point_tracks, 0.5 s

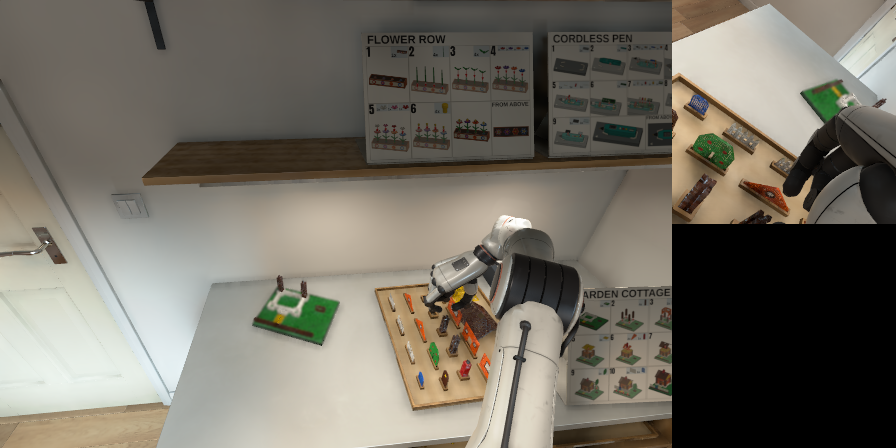R 328 258 924, -1 83 56, -99 6 -10, 15, tips 24 41 154, 24 92 157, 9 62 105, -14 57 94, -30 56 84. Base. Camera 824, 0 -84 -54
0: (453.7, 280.1, 0.857)
1: (450.5, 309.0, 0.926)
2: (439.2, 309.9, 0.922)
3: (0.024, 0.041, 0.154)
4: (0.024, 0.092, 0.157)
5: (0.009, 0.062, 0.105)
6: (-0.014, 0.057, 0.094)
7: (-0.030, 0.056, 0.084)
base: (0.000, 0.000, 0.000)

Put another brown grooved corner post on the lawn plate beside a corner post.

0: (454.0, 280.3, 0.857)
1: (451.2, 309.3, 0.925)
2: (439.9, 310.5, 0.921)
7: (-0.030, 0.056, 0.085)
